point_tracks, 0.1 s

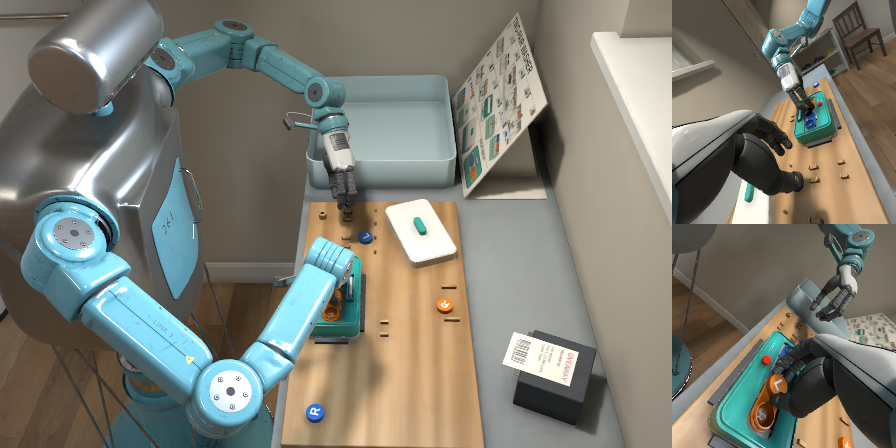R -7 133 1310, 5 73 68, 10 -68 73, 20, tips 8 29 123, 27 63 125, 6 66 125. L 8 -55 1439, 4 88 47, -36 -43 83, 36, tips 15 -22 124, 24 -72 125, 6 -72 125. Base. Camera 1067, -5 -73 -68
0: (327.8, 248.3, 1.229)
1: (330.1, 300.3, 1.296)
2: (332.3, 284.5, 1.325)
3: (0.008, 0.029, 0.123)
4: (0.027, 0.063, 0.125)
5: (0.006, 0.066, 0.125)
10: (336.9, 143.8, 1.382)
11: (334.2, 191.7, 1.462)
12: (343.9, 202.2, 1.416)
13: (0.015, -0.022, 0.124)
14: (0.024, -0.072, 0.125)
15: (0.006, -0.072, 0.125)
base: (0.000, 0.000, 0.000)

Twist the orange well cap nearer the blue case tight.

0: (328.1, 248.0, 1.229)
1: (329.6, 296.6, 1.303)
2: (333.4, 287.4, 1.319)
3: (0.025, 0.069, 0.103)
4: (0.021, 0.042, 0.116)
5: (0.005, 0.045, 0.115)
10: (337.1, 143.9, 1.382)
11: (334.4, 191.8, 1.462)
12: (344.1, 202.3, 1.416)
13: (0.015, -0.021, 0.124)
14: (0.023, -0.072, 0.125)
